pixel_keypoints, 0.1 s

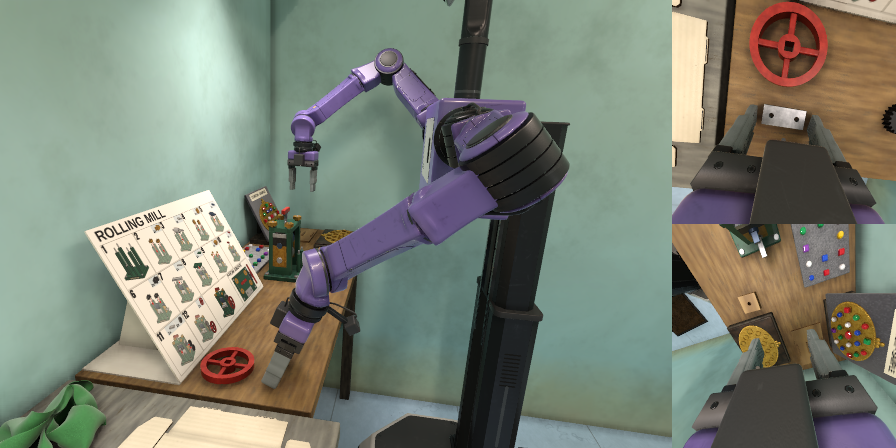R -115 -128 1331, -4 97 26, -96 -12 27, 64. L -104 258 706, -41 86 30, 18 -24 95, 73. Base. Camera 452, 4 -97 -25

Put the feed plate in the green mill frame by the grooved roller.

L467630500448693483437725519 B500500500
